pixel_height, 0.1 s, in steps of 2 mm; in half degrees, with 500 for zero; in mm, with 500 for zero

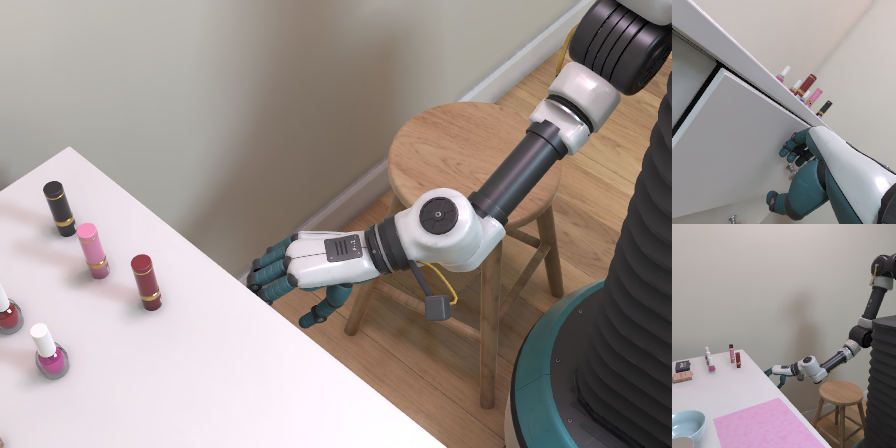R -82 970 666, -53 84 -8, -84 -54 -12, 50, tips 15 14 124, 21 79 125, 4 79 125, -13 80 122, -28 81 109. Camera 1669, -2 77 64, 100 2 0

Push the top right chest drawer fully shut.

R273322351500498500507t500501500i505515500m500499500l500499500
